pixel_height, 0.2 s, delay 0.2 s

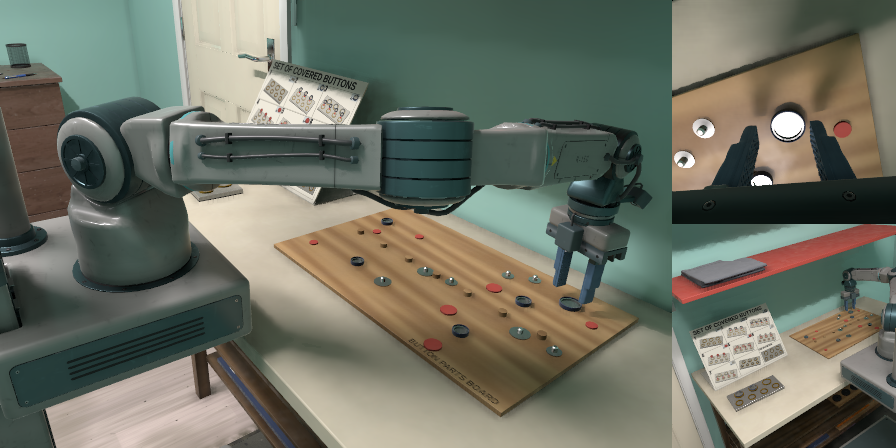R 385 442 719, 0 100 0, 39 0 -92, 44. Base. Camera 484, 1 43 90, 100 -2 0

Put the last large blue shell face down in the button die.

R574287041500500499500 B500500500
